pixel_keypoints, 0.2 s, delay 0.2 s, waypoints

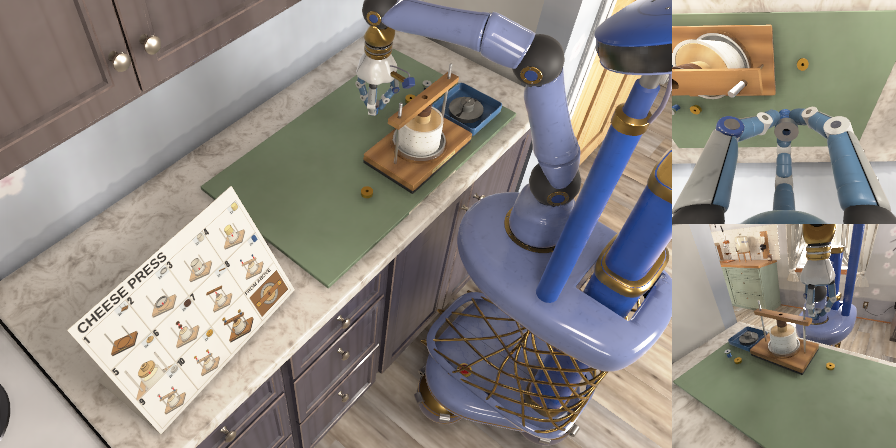R 90 -277 1455, 0 62 78, -96 23 -18, 13, tips 0 -14 146, 14 8 146, -12 7 146. Base. Camera 1231, -1 -62 -78

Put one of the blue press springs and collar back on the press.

R567231487567296487559298488t500510495i485492492m514492492 B500500500
